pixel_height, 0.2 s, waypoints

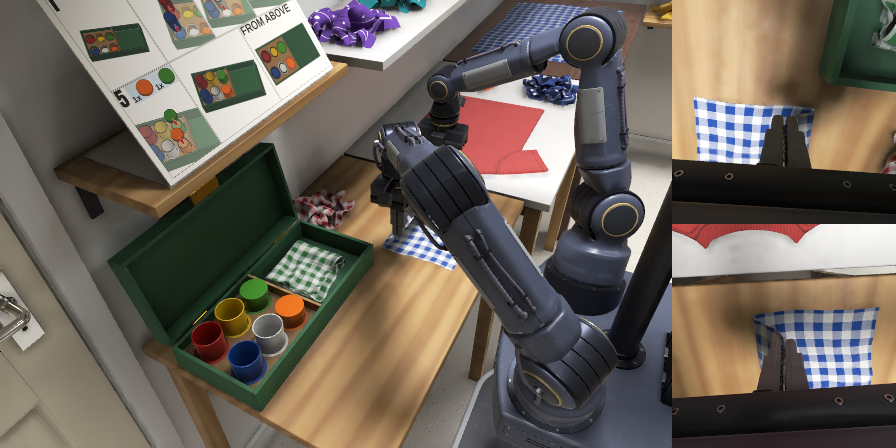R 207 720 1073, -1 100 0, 87 1 -49, 2. L 81 722 844, 0 100 0, -87 0 49, 2. Base. Camera 802, -5 64 77, 100 8 0

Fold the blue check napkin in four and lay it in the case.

R449169080500500500502 L409232079500500500502
